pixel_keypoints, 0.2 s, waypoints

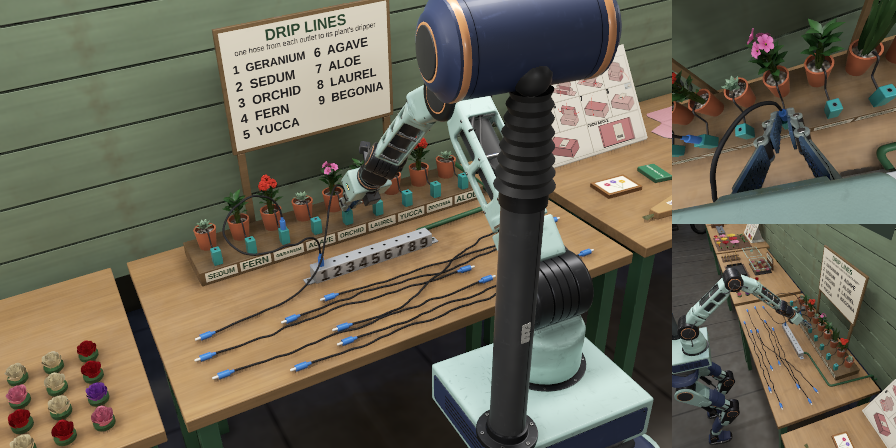R 33 -53 1774, -25 30 92, 91 -26 33, 12. Base. Camera 984, -8 -85 -52

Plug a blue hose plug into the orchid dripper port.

R525443500508469501516466499
